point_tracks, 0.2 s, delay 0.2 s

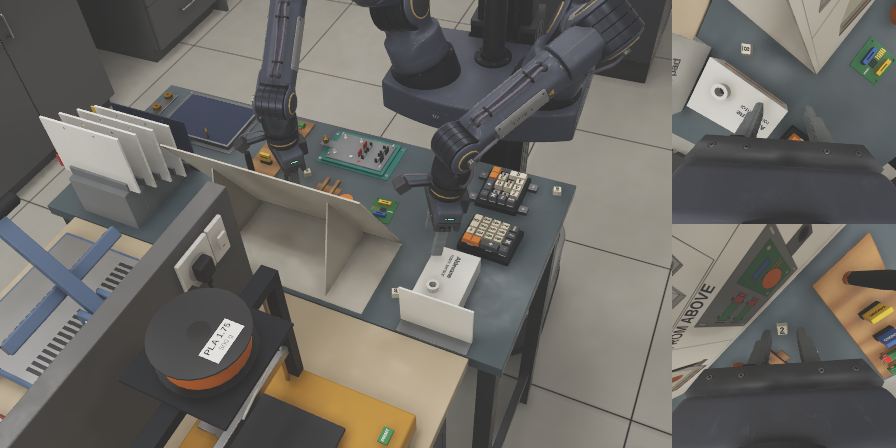R -97 -90 1566, 10 68 73, -40 -64 65, 36. L 188 23 1365, -7 68 73, -7 -73 68, 58. Camera 1106, -11 -68 -73
0: (282.5, 140.5, 1.479)
1: (295.7, 189.8, 1.548)
2: (286.6, 174.4, 1.584)
10: (444.6, 190.4, 1.278)
11: (429.9, 220.3, 1.391)
12: (436.7, 250.7, 1.338)

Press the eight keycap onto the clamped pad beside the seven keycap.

0: (282.6, 140.5, 1.479)
1: (295.7, 189.8, 1.548)
2: (286.6, 174.4, 1.585)
10: (414.7, 227.8, 1.248)
11: (405.4, 251.7, 1.365)
12: (396.5, 283.5, 1.316)
